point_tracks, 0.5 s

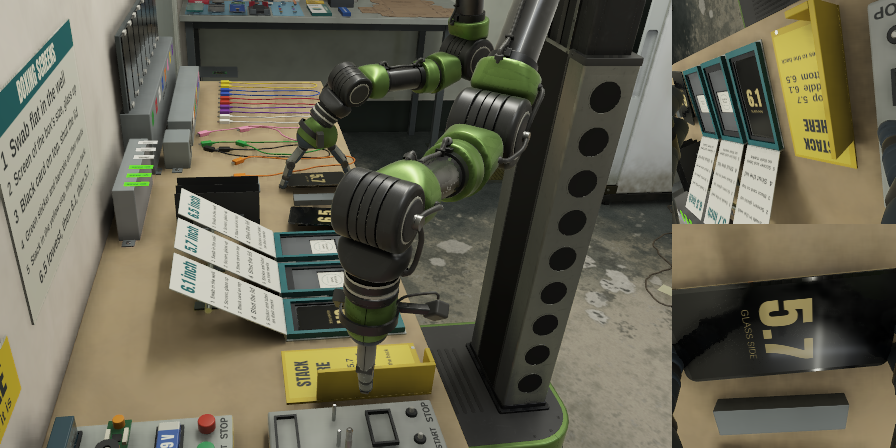R -44 -98 1461, -2 86 50, 98 -8 18, 126, tips 0 -78 144, 12 77 145, -12 77 145. L 52 131 822, 11 36 93, -20 92 -33, 126, tips 0 75 145, 12 -74 147, -12 -74 147. Base. Camera 1463, 5 -87 -50
0: (316.2, 130.9, 1.401)
1: (284.2, 182.4, 1.448)
2: (347.2, 177.8, 1.475)
3: (0.000, -0.078, 0.144)
4: (0.012, 0.077, 0.145)
5: (-0.012, 0.077, 0.145)
10: (370.1, 302.4, 0.711)
11: (364.7, 382.1, 0.798)
12: (385.6, 271.3, 0.846)
13: (0.000, 0.075, 0.145)
14: (0.012, -0.074, 0.147)
15: (-0.012, -0.074, 0.147)
base: (0.000, 0.000, 0.000)

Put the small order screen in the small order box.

0: (316.4, 126.2, 1.395)
1: (284.8, 177.9, 1.443)
2: (346.9, 173.6, 1.468)
3: (0.000, -0.071, 0.146)
4: (0.012, 0.072, 0.147)
5: (-0.012, 0.072, 0.147)
10: (370.0, 302.7, 0.711)
11: (364.6, 382.2, 0.798)
12: (385.5, 271.4, 0.846)
